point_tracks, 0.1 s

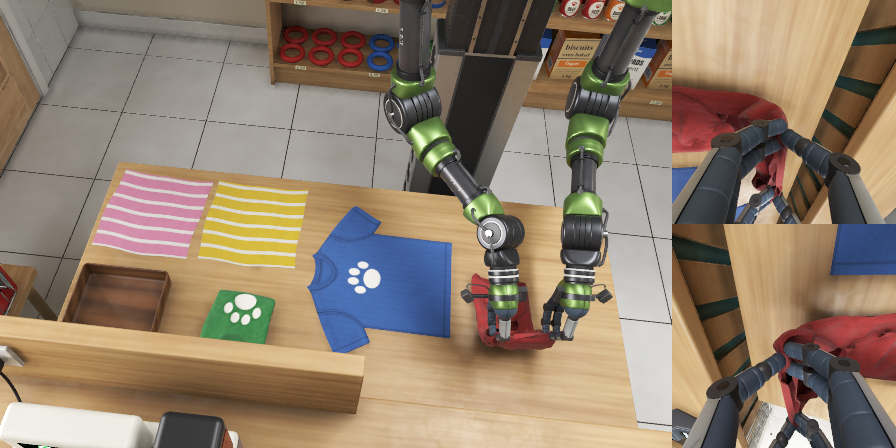R 352 236 1321, 9 78 62, 2 -62 78, 0, tips 0 -7 143, 12 9 146, -12 9 145. L 470 236 1325, -15 78 61, 6 62 -78, 0, tips 0 5 143, 12 -6 145, -12 -9 146. Base. Camera 1356, 4 -56 -83
0: (502.6, 293.1, 1.247)
1: (499.1, 336.2, 1.313)
2: (497.3, 329.1, 1.329)
3: (0.000, -0.007, 0.143)
4: (0.012, 0.009, 0.146)
5: (-0.012, 0.009, 0.145)
10: (573.9, 293.0, 1.252)
11: (554.0, 336.0, 1.317)
12: (550.9, 329.0, 1.332)
13: (0.000, 0.005, 0.143)
14: (0.012, -0.006, 0.145)
15: (-0.012, -0.009, 0.146)
base: (0.000, 0.000, 0.000)

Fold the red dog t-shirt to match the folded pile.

0: (503.2, 279.1, 1.245)
1: (499.6, 322.9, 1.312)
2: (497.8, 316.0, 1.327)
3: (0.000, -0.002, 0.142)
4: (0.012, 0.005, 0.144)
5: (-0.012, 0.005, 0.144)
10: (574.2, 279.4, 1.250)
11: (554.2, 323.1, 1.315)
12: (551.1, 316.2, 1.331)
13: (0.000, 0.003, 0.142)
14: (0.012, -0.003, 0.144)
15: (-0.012, -0.004, 0.144)
